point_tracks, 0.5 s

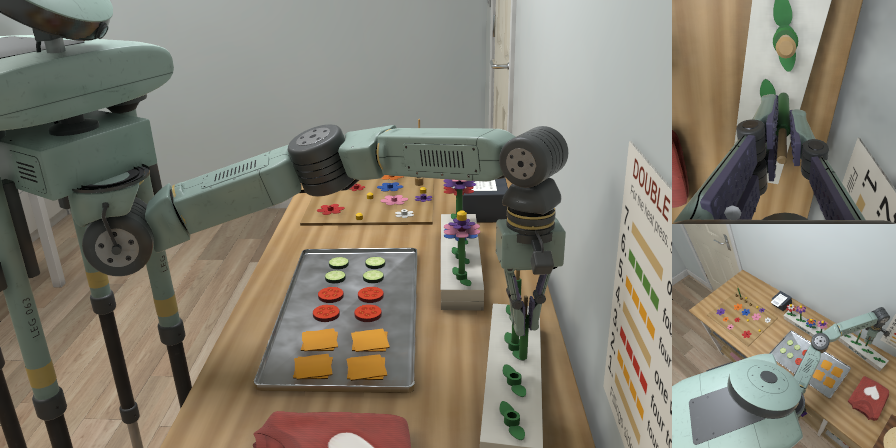R 276 136 987, 7 92 40, 100 -5 -6, 9. Base. Camera 1479, -7 -91 -40
0: (528.5, 242.0, 0.939)
1: (514.5, 317.0, 0.988)
2: (534.8, 316.2, 0.986)
base: (0.000, 0.000, 0.000)

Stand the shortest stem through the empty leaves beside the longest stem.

0: (521.9, 250.9, 0.926)
1: (509.1, 326.3, 0.975)
2: (527.7, 325.7, 0.973)
